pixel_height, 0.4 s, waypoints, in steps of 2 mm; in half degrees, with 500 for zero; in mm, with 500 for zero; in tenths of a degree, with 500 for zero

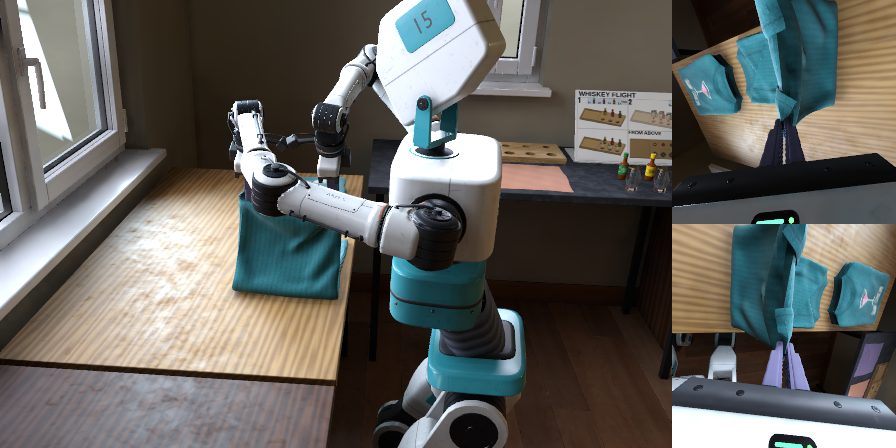R 7 619 1607, 6 89 45, 10 -45 89, 6. L -200 621 1630, -5 90 44, -10 44 -89, 5. Base. Camera 1651, 1 39 92, 100 -2 0

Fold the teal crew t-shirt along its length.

R326199516499493501501 L242197515501493499495 B499500464
